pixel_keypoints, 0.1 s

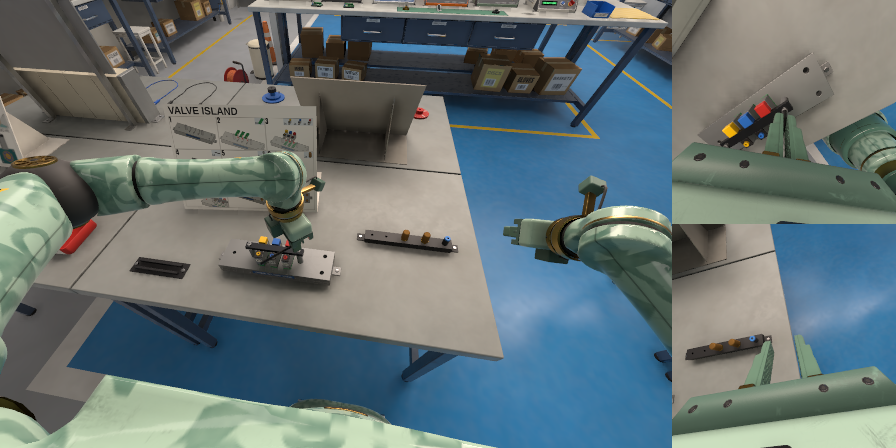R 383 18 528, 10 -2 100, 99 11 -9, 30. L -95 48 587, 0 62 79, 56 65 -51, 5. Base. Camera 602, 0 -62 -78

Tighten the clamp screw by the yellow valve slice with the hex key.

R727518501666509501695513500 L451479501461534504457526497 B500500500
